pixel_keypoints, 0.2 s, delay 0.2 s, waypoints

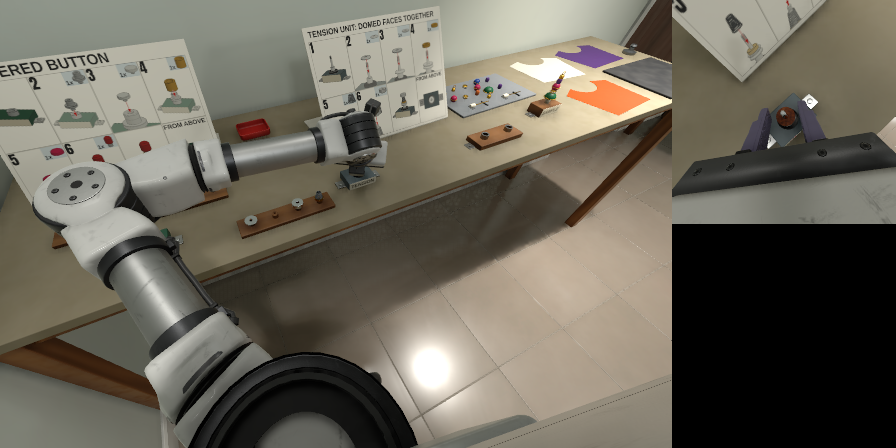R 54 -150 687, 8 -4 100, 99 10 -8, 38. Base. Camera 1351, 0 -64 -77

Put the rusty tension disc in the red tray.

R521388499518404497526406502 B500500500
